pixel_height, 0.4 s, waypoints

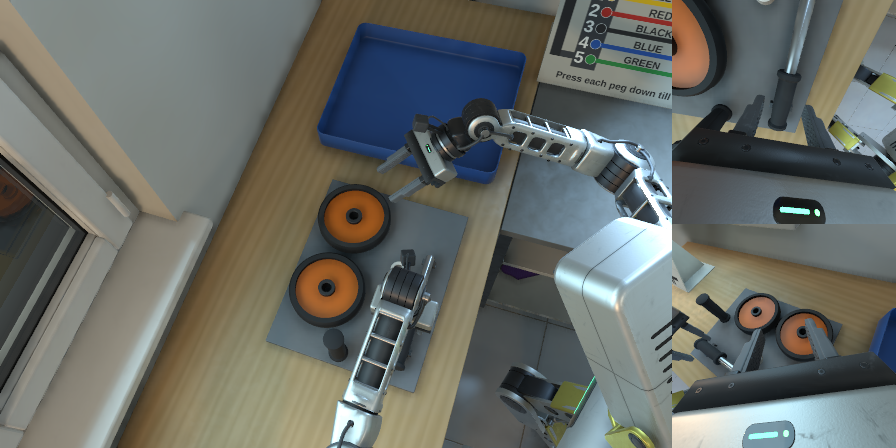R 7 1050 579, -79 56 -26, -32 -1 95, 57. L 24 1153 329, 2 100 1, 94 -1 -35, 53. Base. Camera 1246, -8 90 42, 100 9 0

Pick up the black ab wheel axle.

R388182193500502498500 L405333027498499502500 B500500500
